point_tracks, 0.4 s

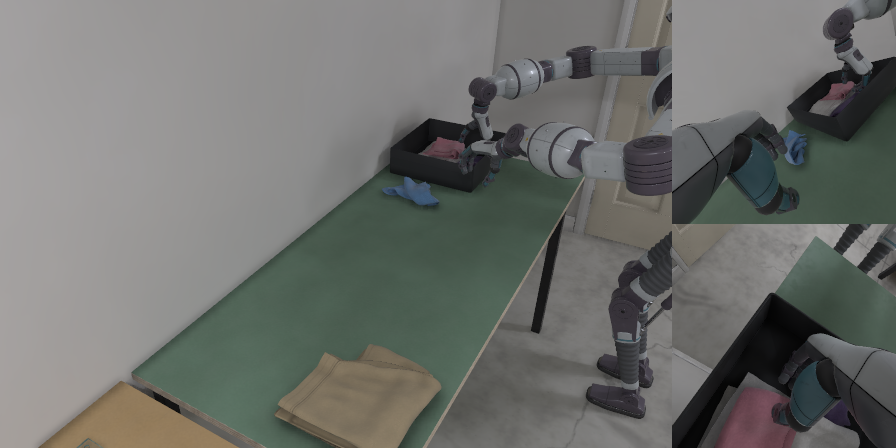R 540 -328 2446, -50 50 70, 67 74 -5, 34, tips 22 31 153, 30 86 154, 6 85 154. L 467 -164 1964, -13 72 68, 60 61 -52, 60, tips 21 -17 153, 30 -98 154, 6 -98 155. Base. Camera 1905, -2 -85 -52
0: (486.1, 125.6, 2.361)
1: (461.7, 138.6, 2.447)
2: (470.6, 148.3, 2.445)
3: (0.022, 0.031, 0.153)
4: (0.030, 0.086, 0.154)
5: (0.006, 0.085, 0.154)
10: (487.5, 144.3, 1.882)
11: (485.0, 180.5, 1.943)
12: (467.6, 166.7, 1.985)
13: (0.021, -0.017, 0.153)
14: (0.030, -0.098, 0.154)
15: (0.006, -0.098, 0.155)
base: (0.000, 0.000, 0.000)

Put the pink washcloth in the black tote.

0: (485.8, 117.2, 2.345)
1: (462.4, 132.3, 2.432)
2: (471.9, 141.5, 2.426)
3: (0.022, 0.030, 0.153)
10: (487.5, 144.3, 1.882)
11: (485.0, 180.5, 1.943)
12: (467.6, 166.8, 1.985)
15: (0.006, -0.098, 0.154)
